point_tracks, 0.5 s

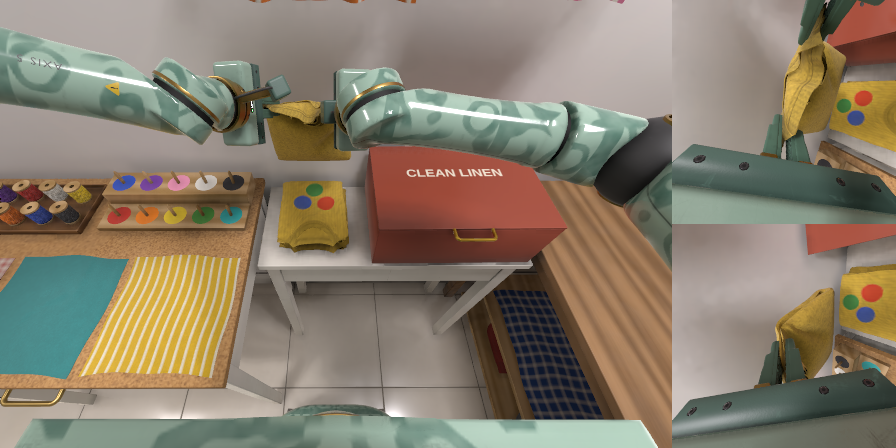R 4 -205 520, -20 -36 91, 0 93 37, 7. L -115 -210 507, 28 -35 89, 1 93 37, 7. Base. Head 0 54. Camera 634, 0 -58 -81
0: (354.4, 111.0, 0.410)
1: (337.0, 103.4, 0.515)
2: (337.1, 119.0, 0.525)
10: (230.4, 104.8, 0.400)
11: (271.7, 114.1, 0.512)
12: (270.4, 97.7, 0.502)
base: (0.000, 0.000, 0.000)
head: (0.002, 0.951)

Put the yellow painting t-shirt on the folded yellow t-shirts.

0: (348.9, 128.9, 0.480)
1: (334.3, 119.3, 0.585)
2: (334.4, 131.6, 0.594)
10: (241.6, 125.0, 0.469)
11: (275.7, 128.8, 0.581)
12: (274.6, 115.7, 0.572)
